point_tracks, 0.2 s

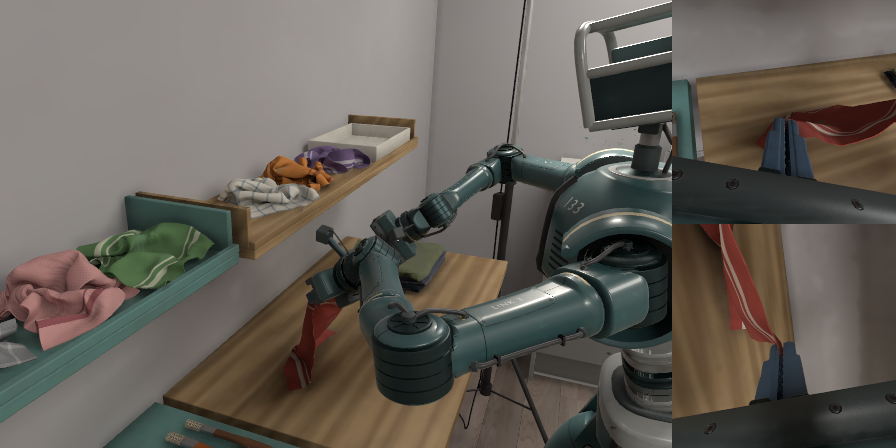R 56 79 1276, -76 52 38, -60 -79 -11, 2. L -40 137 1066, -50 38 77, 77 -21 61, 2. Base. Camera 1509, 1 -94 -33
0: (401.9, 230.6, 1.230)
1: (362.2, 261.4, 1.278)
2: (356.6, 253.9, 1.275)
10: (346.8, 275.3, 0.974)
11: (318.6, 293.3, 1.073)
12: (309.5, 296.6, 1.060)
base: (0.000, 0.000, 0.000)

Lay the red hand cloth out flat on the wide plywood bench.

0: (412.1, 240.0, 1.225)
1: (374.3, 272.9, 1.273)
2: (368.6, 266.3, 1.272)
10: (360.5, 286.4, 0.972)
11: (332.5, 307.2, 1.069)
12: (324.3, 310.3, 1.057)
